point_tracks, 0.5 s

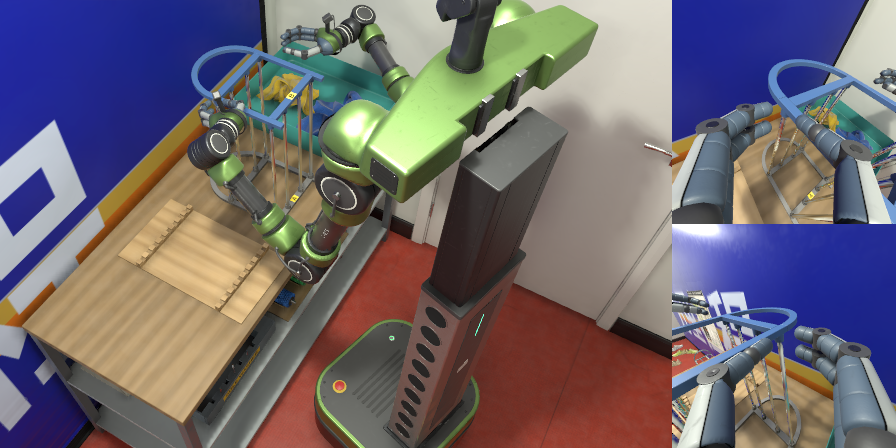R -136 -501 1919, -98 12 -13, -17 -80 58, 24, tips 0 -21 146, 12 20 147, -12 20 146. L -299 -300 1744, -34 -49 80, 92 -35 18, 25, tips 0 22 145, 12 -21 147, -12 -21 146. Base. Camera 2496, 3 -60 -80
0: (328.8, 40.0, 1.934)
1: (287.6, 48.8, 1.906)
2: (285.5, 38.7, 1.931)
3: (0.000, -0.021, 0.146)
4: (0.012, 0.020, 0.147)
5: (-0.012, 0.020, 0.146)
10: (227.7, 122.2, 1.647)
11: (225.8, 102.0, 1.748)
12: (208.8, 107.6, 1.739)
13: (0.000, 0.022, 0.145)
14: (0.012, -0.021, 0.147)
15: (-0.012, -0.021, 0.146)
base: (0.000, 0.000, 0.000)

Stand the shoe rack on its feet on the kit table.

0: (328.7, 40.0, 1.934)
1: (287.5, 48.8, 1.906)
2: (285.4, 38.7, 1.931)
3: (0.000, -0.022, 0.146)
10: (223.6, 147.4, 1.677)
11: (227.1, 112.4, 1.750)
12: (209.2, 114.6, 1.743)
13: (0.000, 0.021, 0.145)
14: (0.012, -0.020, 0.146)
15: (-0.012, -0.020, 0.146)
